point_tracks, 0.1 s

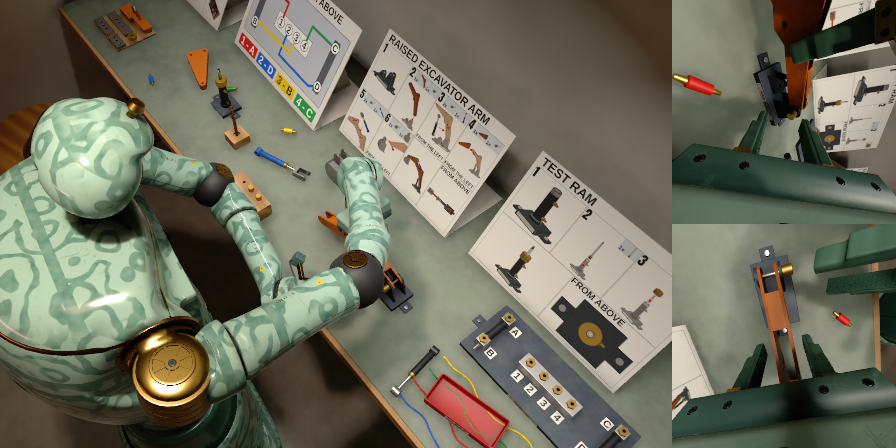R 68 44 1377, 10 65 75, -79 51 -34, 50. L 54 139 1331, 75 -1 66, 60 -38 -70, 44. Base. Camera 1267, 0 -54 -84
0: (362.2, 206.5, 1.287)
1: (378.3, 235.0, 1.389)
2: (353.7, 251.6, 1.365)
10: (317.0, 293.1, 1.253)
11: (370.2, 283.7, 1.309)
12: (351.3, 293.0, 1.354)
base: (0.000, 0.000, 0.000)

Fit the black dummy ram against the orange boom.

0: (366.5, 196.1, 1.257)
1: (381.2, 227.1, 1.359)
2: (355.7, 242.9, 1.335)
10: (317.6, 287.6, 1.240)
11: (364.7, 274.0, 1.315)
12: (346.9, 291.8, 1.347)
